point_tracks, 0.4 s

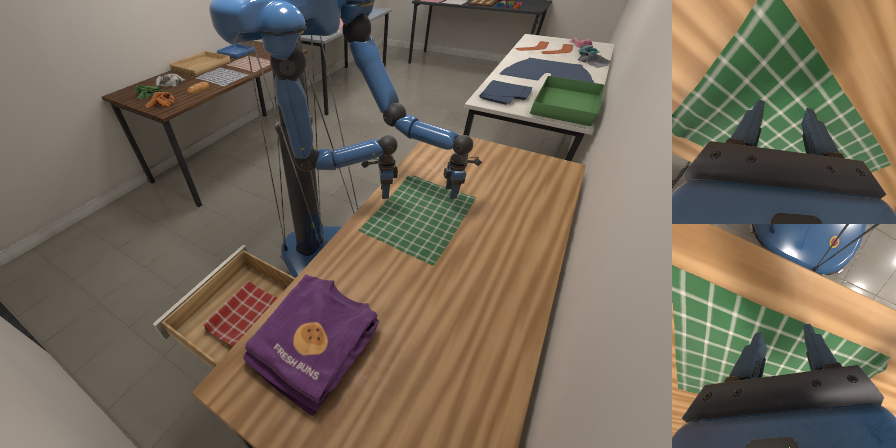R 211 -140 1475, 5 74 67, 3 -68 74, 54. L 492 -140 1461, 4 73 69, 5 69 -73, 54. Base. Camera 1798, -4 -73 -68
0: (385.4, 166.8, 1.394)
1: (384.6, 195.7, 1.448)
2: (383.3, 185.4, 1.502)
10: (456.2, 166.7, 1.379)
11: (453.0, 195.7, 1.434)
12: (447.9, 185.0, 1.488)
base: (0.000, 0.000, 0.000)

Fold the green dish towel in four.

0: (386.9, 166.3, 1.397)
1: (385.5, 195.0, 1.453)
2: (384.9, 184.5, 1.506)
10: (458.1, 169.0, 1.368)
11: (453.7, 198.2, 1.424)
12: (450.7, 187.2, 1.478)
